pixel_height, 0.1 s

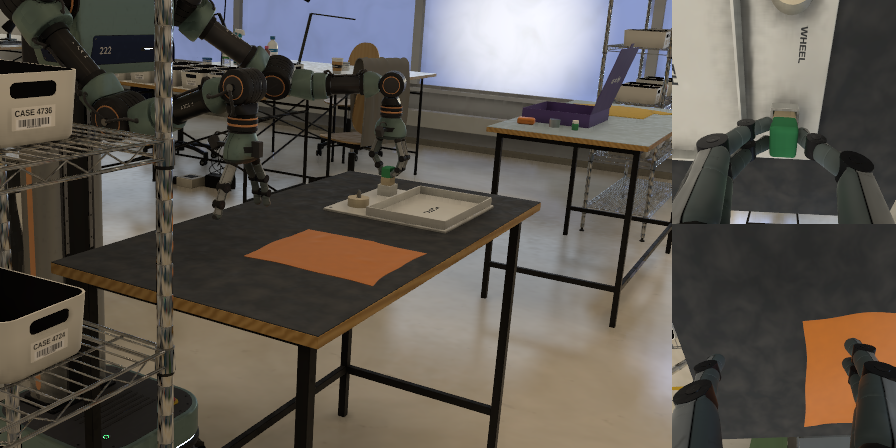R -170 411 1627, 0 100 0, 51 0 86, 126, tips 0 -75 146, 12 74 147, -12 74 147. L 165 456 2266, 1 100 0, -86 1 51, 23, tips 0 20 145, 12 -20 147, -12 -20 147. Base. Camera 533, 1 26 96, 100 -5 0

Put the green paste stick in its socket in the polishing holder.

R240204122500500500500 L387170075500500500485t500484494i500513496m500513496 B500500500
